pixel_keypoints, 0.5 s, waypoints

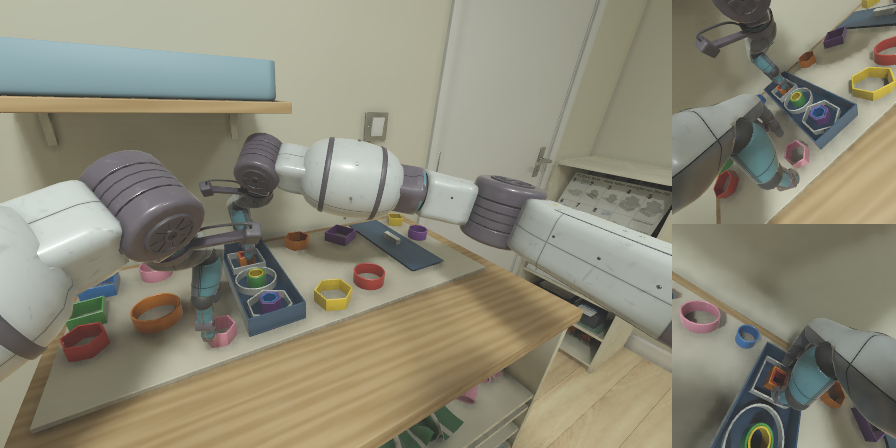R -218 53 717, -3 92 40, -47 -37 80, 27, tips 21 26 153, 22 90 155, 9 55 82. L -203 139 487, -4 92 40, 25 39 -88, 45, tips 22 -13 153, 22 -102 155, 9 -54 93. Base. Camera 1288, 4 -91 -40

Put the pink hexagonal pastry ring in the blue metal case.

R421442519427520513423506522t500500500i500501500m500499510 L372535521380652516383611523t500500500i500499500m500500500 B500500500
